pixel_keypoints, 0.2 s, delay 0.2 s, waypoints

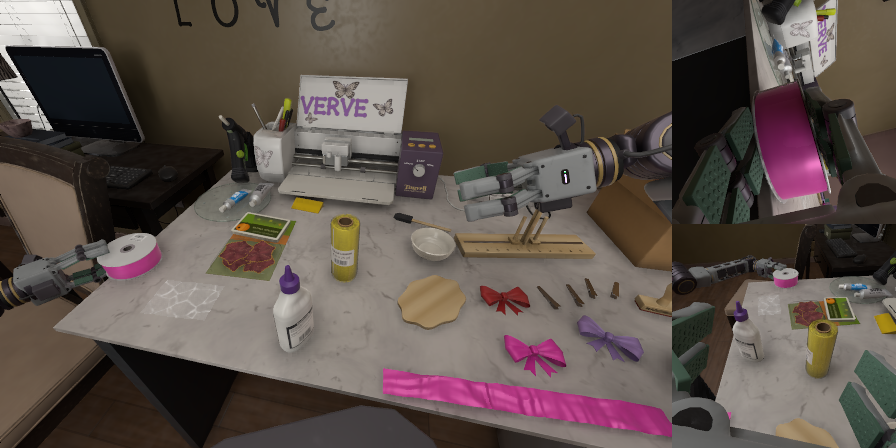R 186 -45 426, -90 20 38, 32 -28 90, 112. L -575 84 702, 75 -39 54, 1 -81 -59, 46. Camera 512, 0 -80 -60

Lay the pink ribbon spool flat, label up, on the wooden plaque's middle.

R716422500 L193562454255514464265538453
